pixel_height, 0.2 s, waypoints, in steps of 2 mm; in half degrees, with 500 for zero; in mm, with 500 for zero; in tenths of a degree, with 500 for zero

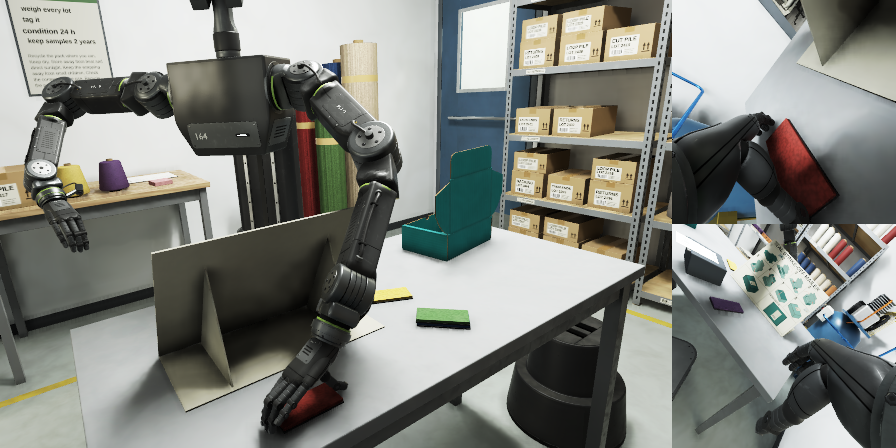R -649 319 989, 10 99 -9, 75 -14 -65, 73, tips 13 -3 105, 17 82 106, 3 82 105, -10 82 102, -23 82 89. L -71 479 570, 7 99 -11, 83 0 56, 81, tips 12 31 89, 18 -110 90, 3 -111 91, -11 -111 87, -26 -106 69. Base. Camera 1281, -2 29 96, 100 5 0

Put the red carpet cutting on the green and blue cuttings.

R077244481500501500500t500500500m500501500r500500500l500500500 L307408402500500500500t500490508i500511508m500511508r500510508l502508509 B500500499
